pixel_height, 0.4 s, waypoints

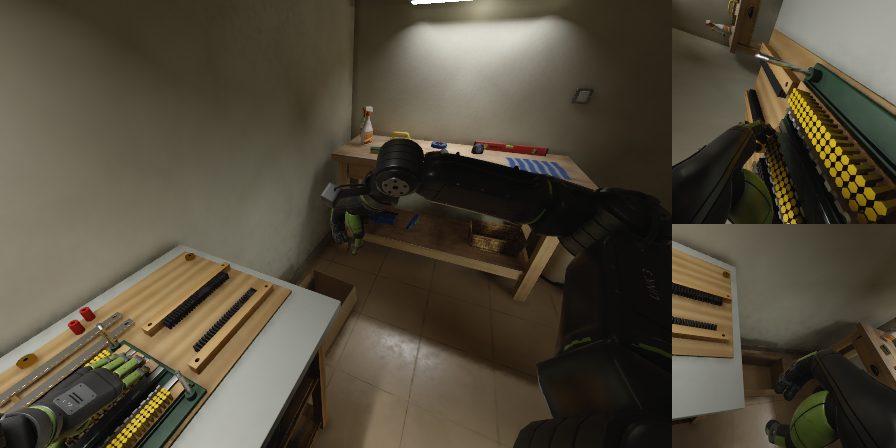R 26 329 438, 0 100 -1, -50 1 87, 30, tips 15 24 124, 24 69 125, 6 69 125, -10 40 66, -21 39 59. L -424 534 213, -46 87 19, -41 -1 -91, 96, tips 15 30 111, 21 -124 112, 4 -123 114, -12 -119 114, -28 -116 93. Base. Camera 590, 0 54 84, 100 0 0

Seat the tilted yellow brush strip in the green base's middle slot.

R347242262500500500501t501500500i500500500m500500500r500500500l500500500 L100407059497502492500t500498502i500503502m500501500r500501501l500500500 B500500500
